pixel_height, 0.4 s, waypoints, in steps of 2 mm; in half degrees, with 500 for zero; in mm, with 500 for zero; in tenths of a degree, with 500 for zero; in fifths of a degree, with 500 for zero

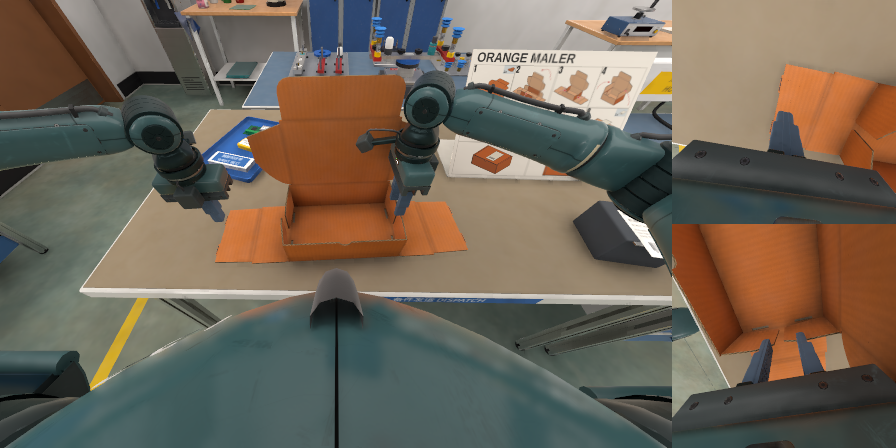R 132 360 341, -1 100 -1, -7 1 100, 35. L -251 377 319, 1 100 6, 100 -2 6, 0. Base. Head 0 52. Camera 1241, 0 79 62, 100 0 0

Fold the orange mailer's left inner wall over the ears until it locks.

R397207433505500500501 L216228405494500500501 B500500500
